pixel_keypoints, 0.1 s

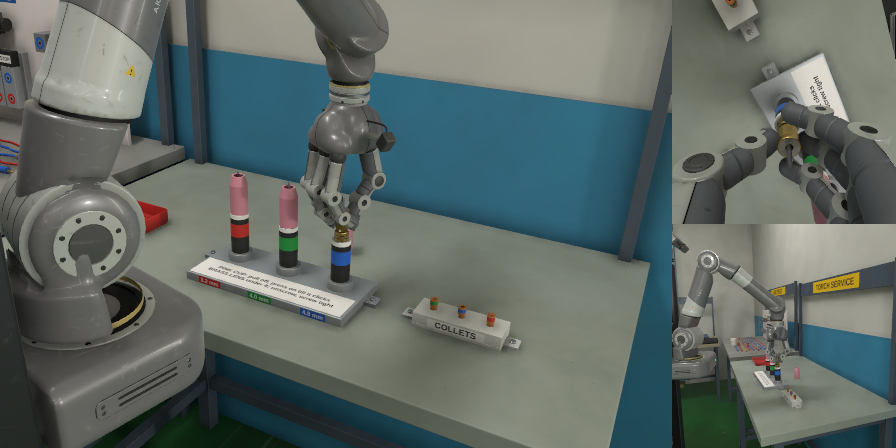R 14 -21 1061, -3 91 41, -84 20 -50, 16, tips 0 -16 176, 30 6 175, 0 23 179, -30 6 175. Camera 570, 3 -91 -41

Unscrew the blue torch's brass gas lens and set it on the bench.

R511370500513476497502481503t500511496i500500499m500481493r500500499
